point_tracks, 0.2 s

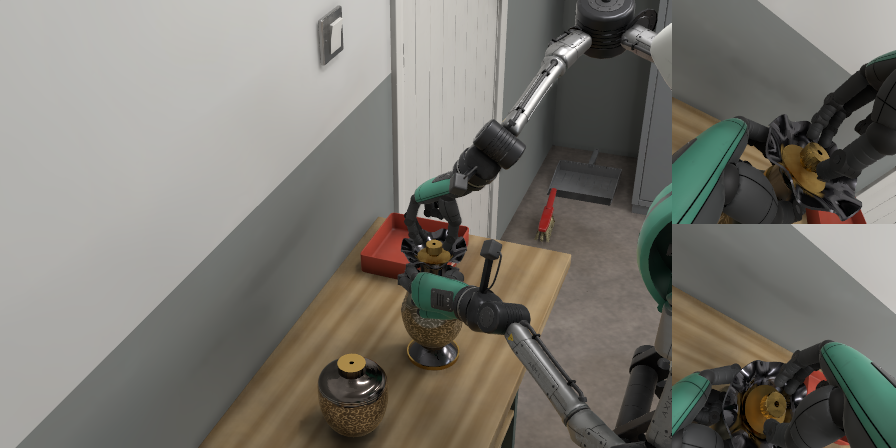R 165 26 1546, 5 86 51, -84 -24 49, 35, tips 15 22 124, 23 72 125, 7 71 125, -10 40 66, -21 39 60. L 166 79 1571, 9 -25 96, 100 1 -10, 39, tips 15 -19 125, 24 -72 126, 7 -74 125, -10 -43 56, -22 -42 51. Base. Camera 1094, -5 -85 -53
0: (433.1, 175.7, 1.484)
1: (447.4, 242.8, 1.532)
2: (418.6, 234.6, 1.559)
3: (0.015, 0.022, 0.124)
4: (0.023, 0.072, 0.125)
5: (0.007, 0.071, 0.125)
6: (-0.010, 0.040, 0.066)
7: (-0.021, 0.039, 0.060)
10: (432.4, 291.4, 1.455)
11: (449.1, 269.1, 1.568)
12: (414.6, 268.8, 1.574)
13: (0.015, -0.019, 0.125)
14: (0.024, -0.072, 0.126)
15: (0.007, -0.074, 0.125)
16: (-0.010, -0.043, 0.056)
17: (-0.022, -0.042, 0.051)
base: (0.000, 0.000, 0.000)

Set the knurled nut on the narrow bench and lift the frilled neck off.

0: (433.0, 176.6, 1.485)
1: (441.0, 246.9, 1.525)
2: (424.5, 232.0, 1.568)
3: (0.015, 0.021, 0.124)
4: (0.023, 0.071, 0.125)
5: (0.007, 0.072, 0.125)
6: (-0.010, 0.041, 0.065)
7: (-0.021, 0.039, 0.059)
10: (432.0, 292.8, 1.457)
11: (444.4, 270.8, 1.571)
12: (418.7, 270.6, 1.575)
13: (0.014, -0.048, 0.117)
14: (0.022, -0.059, 0.123)
15: (0.006, -0.058, 0.120)
16: (-0.011, -0.043, 0.056)
17: (-0.021, -0.041, 0.051)
